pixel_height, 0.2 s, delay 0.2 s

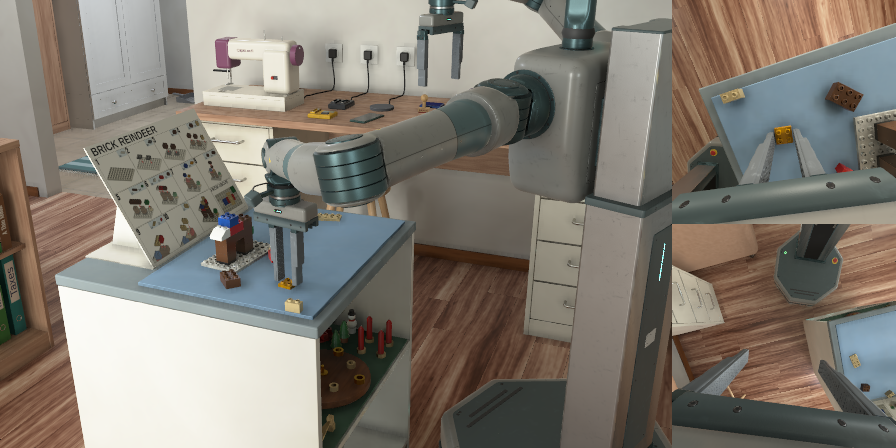R 269 355 1971, 0 100 0, -72 0 -70, 128. L -109 656 1394, 0 100 0, -84 0 54, 34. Camera 685, -1 36 93, 100 2 0

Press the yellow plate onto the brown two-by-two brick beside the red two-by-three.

R439077330 L287276027500500500466
